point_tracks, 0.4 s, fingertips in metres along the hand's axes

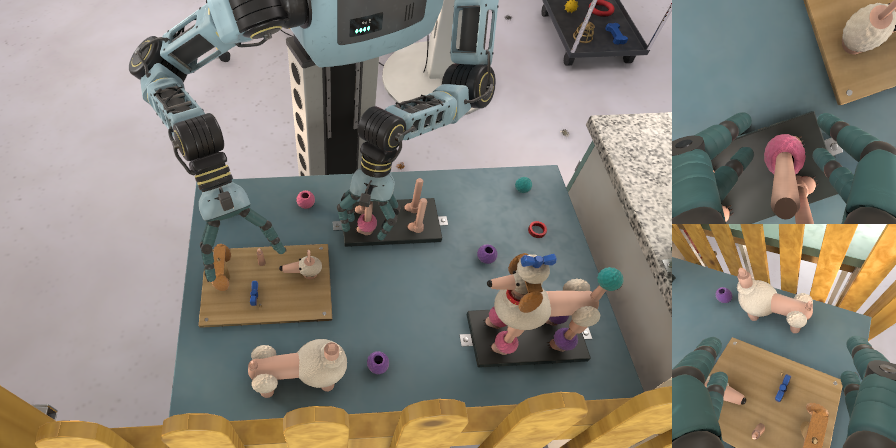R -161 60 946, 31 93 20, -90 35 -25, 111, tips 19 -63 132, 19 64 131, -19 64 131, -19 -64 131. L 62 2 1119, -10 80 60, -96 -23 16, 58, tips 19 37 131, 19 -37 131, -19 -37 131, -19 36 131. Base. Camera 981, 0 -57 -82
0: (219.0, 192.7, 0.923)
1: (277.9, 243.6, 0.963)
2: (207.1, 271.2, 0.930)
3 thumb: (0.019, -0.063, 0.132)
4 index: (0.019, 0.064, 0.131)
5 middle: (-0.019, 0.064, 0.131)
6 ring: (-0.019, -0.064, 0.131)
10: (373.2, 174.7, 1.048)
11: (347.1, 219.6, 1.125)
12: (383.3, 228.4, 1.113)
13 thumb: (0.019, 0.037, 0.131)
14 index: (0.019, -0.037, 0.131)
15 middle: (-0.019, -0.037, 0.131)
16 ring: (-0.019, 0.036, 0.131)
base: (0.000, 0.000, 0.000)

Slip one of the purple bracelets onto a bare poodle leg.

0: (274.6, 213.4, 0.907)
1: (317.2, 273.3, 0.938)
2: (264.2, 287.7, 0.922)
3 thumb: (0.019, -0.043, 0.131)
4 index: (0.019, 0.044, 0.132)
5 middle: (-0.019, 0.044, 0.132)
6 ring: (-0.019, -0.044, 0.132)
10: (377.3, 152.9, 1.028)
11: (347.6, 205.5, 1.085)
12: (385.4, 214.5, 1.073)
16 ring: (-0.019, 0.037, 0.132)
